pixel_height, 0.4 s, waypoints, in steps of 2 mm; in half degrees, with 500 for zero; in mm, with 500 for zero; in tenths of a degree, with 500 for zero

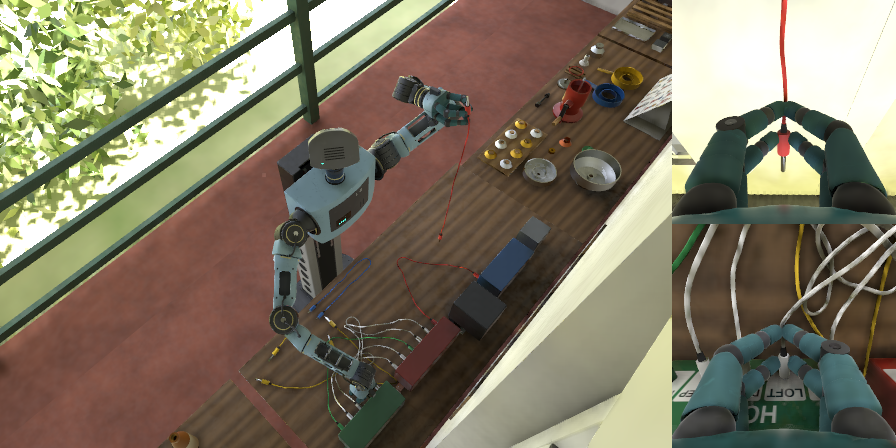R 15 1748 389, -1 100 0, 70 0 71, 0, tips 18 -9 132, 19 5 132, -19 11 131, -19 -11 130. L 325 1002 982, 71 -16 -69, 70 0 71, 0, tips 19 5 129, 19 -5 131, -19 -12 131, -19 12 131. Base. Camera 2594, -4 85 53, 100 5 0

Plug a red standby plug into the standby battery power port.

R364392423499500499500t500525485i500464474m500466478r500532479 L465115795500500500500t500482490i500529480m500531481r500468481 B500500500
